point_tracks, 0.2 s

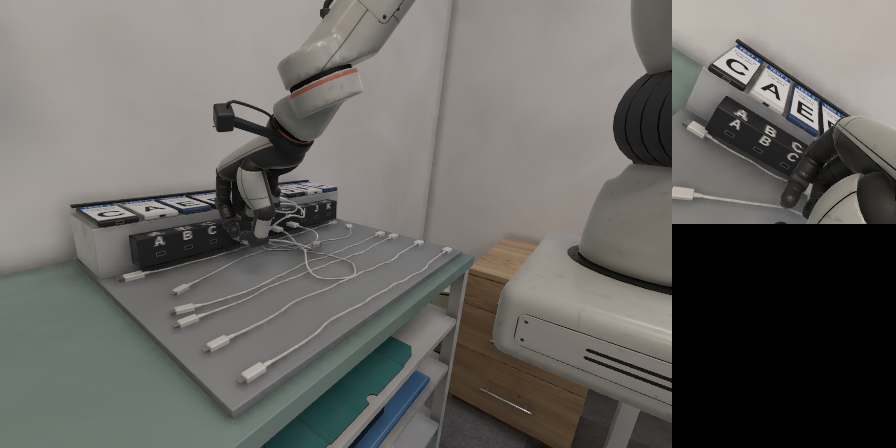R -157 28 540, -13 94 33, -67 -33 66, 5, tips 25 49 155, 26 87 157, 9 62 105, -14 57 94, -31 55 85. Base. Camera 254, 5 -96 -27
0: (243.9, 168.9, 0.501)
1: (244.7, 242.8, 0.532)
2: (237.5, 237.4, 0.548)
3: (0.025, 0.049, 0.155)
4: (0.026, 0.087, 0.157)
5: (0.009, 0.062, 0.105)
6: (-0.014, 0.057, 0.094)
7: (-0.031, 0.055, 0.085)
base: (0.000, 0.000, 0.000)

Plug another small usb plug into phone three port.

0: (218.5, 176.4, 0.485)
1: (221.3, 251.7, 0.518)
2: (212.6, 246.4, 0.531)
3: (0.024, 0.049, 0.155)
4: (0.026, 0.088, 0.157)
6: (-0.014, 0.058, 0.093)
7: (-0.030, 0.056, 0.084)
